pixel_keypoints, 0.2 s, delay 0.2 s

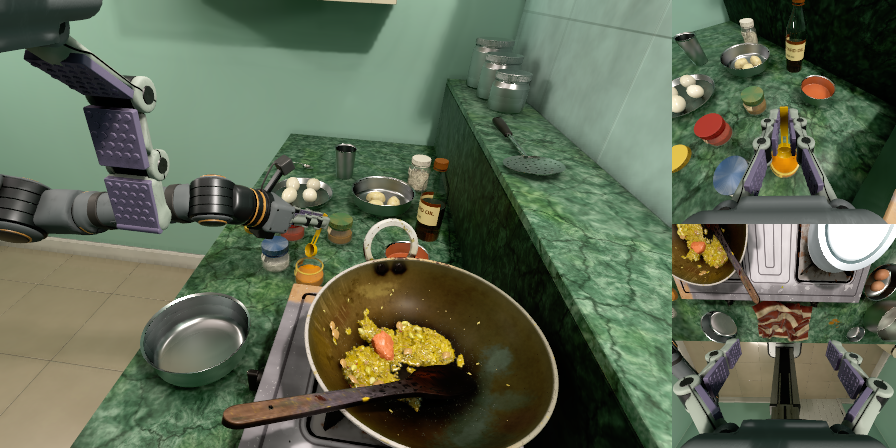R -104 33 139, -5 84 54, -13 53 -84, 106. L -37 -8 739, 66 12 74, 64 43 -63, 10. Camera 543, 4 -84 -54

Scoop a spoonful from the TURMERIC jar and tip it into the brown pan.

R086081497314498499088894498 L434483504484498508478491499
